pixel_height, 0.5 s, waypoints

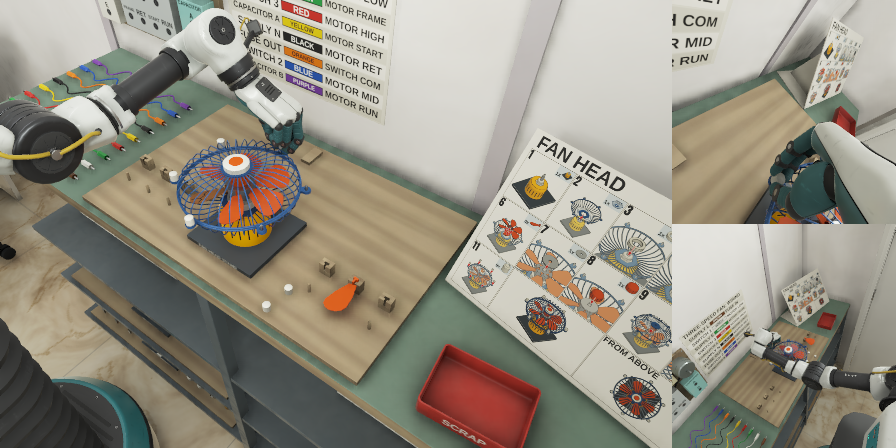R -89 581 753, 0 100 0, 93 0 -37, 5, tips 15 33 124, 24 53 125, 7 54 125, -10 40 61, -21 40 55. Base. Camera 731, 1 72 69, 100 -1 0

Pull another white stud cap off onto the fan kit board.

R282140159500500500495t501511496i498494497m498493496r500501496l500501497 B500500500
